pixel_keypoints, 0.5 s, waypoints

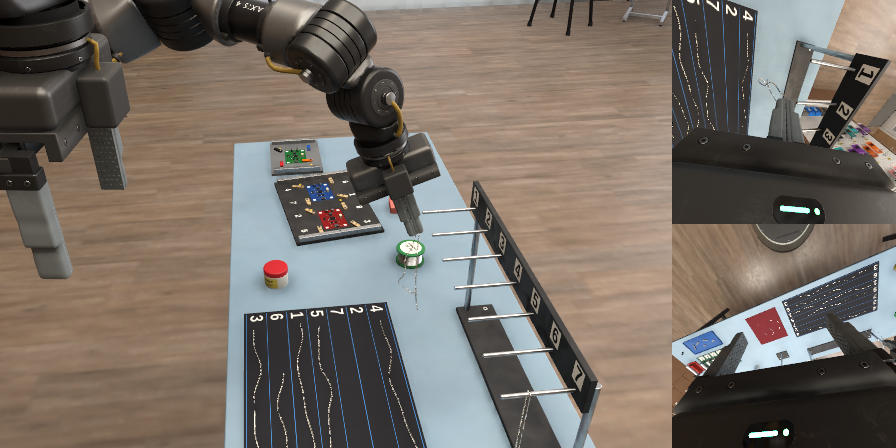R -189 -8 495, 1 84 55, 5 -55 83, 110. L 107 1 915, 35 76 55, 93 -35 -10, 0. Camera 1602, -1 -84 -55

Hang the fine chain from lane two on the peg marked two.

R210253500215560500278421500 L561393501
